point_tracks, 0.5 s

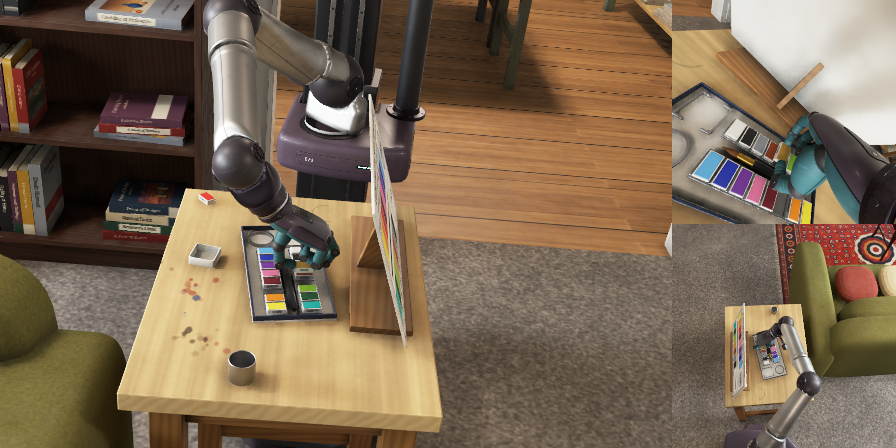R -52 77 1383, -8 85 52, 98 -1 18, 15, tips 18 26 107, 17 66 108, 7 45 63, -10 42 56, -22 42 51. Base. Camera 818, 9 -85 -52
0: (308.1, 206.9, 1.321)
1: (292.9, 269.8, 1.380)
2: (313.7, 269.4, 1.386)
3: (0.018, 0.026, 0.107)
4: (0.017, 0.066, 0.108)
5: (0.007, 0.045, 0.063)
6: (-0.010, 0.042, 0.056)
7: (-0.022, 0.042, 0.051)
base: (0.000, 0.000, 0.000)

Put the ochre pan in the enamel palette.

0: (311.2, 213.3, 1.315)
1: (300.2, 276.4, 1.375)
2: (312.2, 276.1, 1.379)
3: (0.018, 0.032, 0.104)
4: (0.019, 0.059, 0.105)
6: (-0.011, 0.042, 0.056)
7: (-0.021, 0.042, 0.051)
